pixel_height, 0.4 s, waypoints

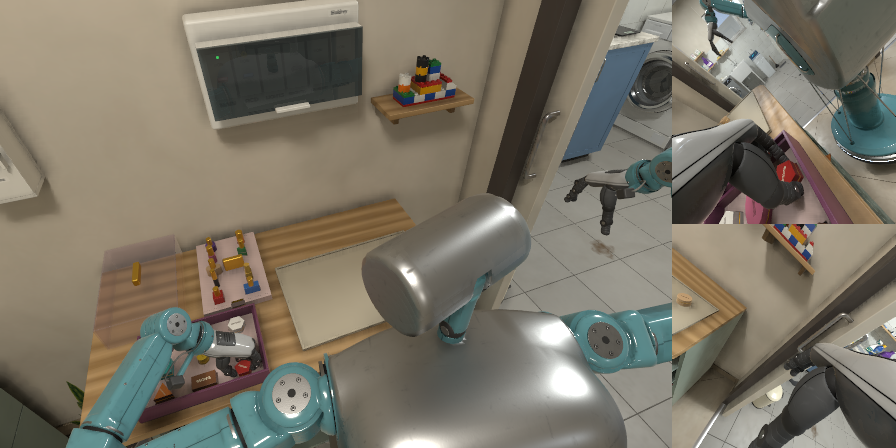R 556 571 662, 0 100 0, -19 0 98, 96, tips 15 -12 123, 21 106 124, 4 106 125. L -231 794 416, 0 100 0, -95 0 -33, 17, tips 15 -24 124, 15 -67 125, 7 -45 63. Base. Camera 826, -2 66 75, 100 3 0

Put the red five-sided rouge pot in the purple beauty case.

R586212255 L243368032500500500508t500505500i500492500m500501504 B500500500
